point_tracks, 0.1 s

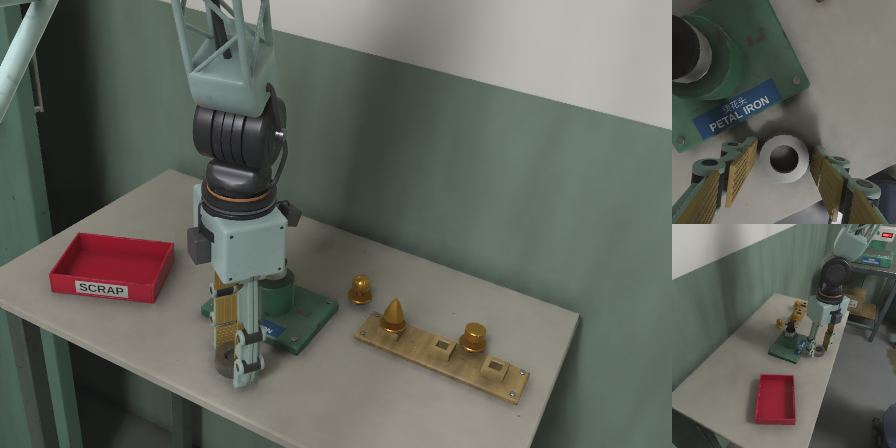R -138 176 1003, -9 85 52, 45 50 -74, 68. Camera 713, 8 -85 -53
0: (236.2, 280.8, 0.940)
1: (223.9, 331.5, 1.035)
2: (246.2, 371.9, 0.970)

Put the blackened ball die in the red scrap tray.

0: (236.3, 276.4, 0.936)
1: (223.9, 327.7, 1.031)
2: (246.4, 368.0, 0.967)
